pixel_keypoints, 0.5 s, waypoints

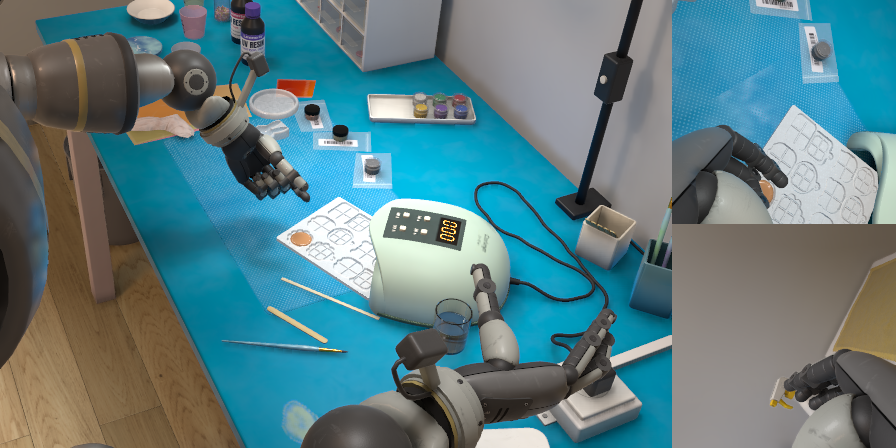R 154 57 701, 27 -70 66, 93 37 1, 81, tips 13 -10 103, 18 89 104, 3 90 105, -11 90 102, -24 88 86. L -44 -44 1202, 72 68 -13, -1 -19 -98, 31, tips 13 -10 105, 13 -70 106, 5 -37 63, -8 -34 56, -18 -33 51. Camera 824, 6 -77 -64

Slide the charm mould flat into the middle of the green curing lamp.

R681815500 L413440492499465489497507484t500501500i500499500m500500500r500500501l500500500
